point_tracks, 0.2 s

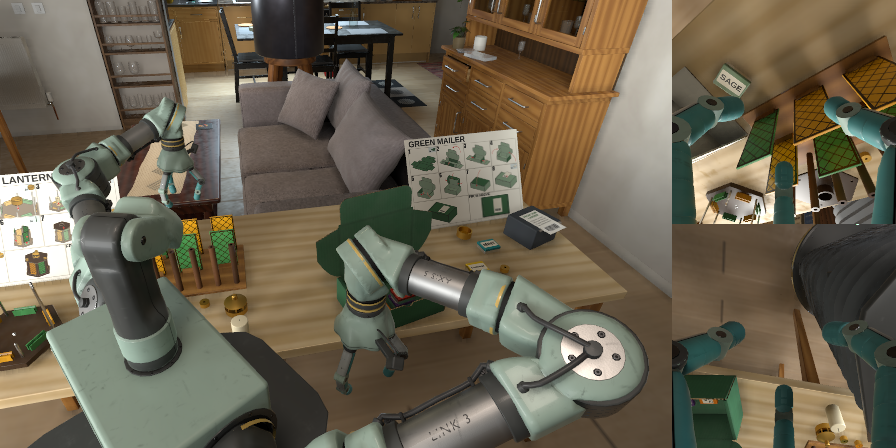R 44 246 723, -1 83 56, -100 -5 6, 73, tips 0 -45 146, 38 22 146, -39 22 147. L -451 -81 1221, -8 84 53, 98 -3 20, 75, tips 0 46 147, 40 -23 146, -39 -22 146. Base. Camera 1605, 1 -83 -56
0: (363.8, 317.2, 0.656)
1: (387.8, 368.8, 0.720)
2: (333.4, 364.8, 0.726)
3: (0.000, -0.045, 0.146)
4: (0.038, 0.022, 0.146)
5: (-0.039, 0.022, 0.147)
10: (173.7, 156.4, 1.158)
11: (195.9, 194.6, 1.231)
12: (161.3, 195.2, 1.212)
13: (0.000, 0.046, 0.147)
14: (0.040, -0.023, 0.146)
15: (-0.039, -0.022, 0.146)
base: (0.000, 0.000, 0.000)

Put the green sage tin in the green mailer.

0: (363.9, 317.3, 0.656)
1: (388.1, 368.9, 0.720)
2: (333.4, 364.9, 0.726)
3: (0.000, -0.044, 0.146)
10: (158.9, 161.1, 1.188)
11: (180.8, 199.3, 1.257)
12: (147.1, 197.3, 1.248)
13: (0.000, 0.045, 0.147)
15: (-0.040, -0.023, 0.146)
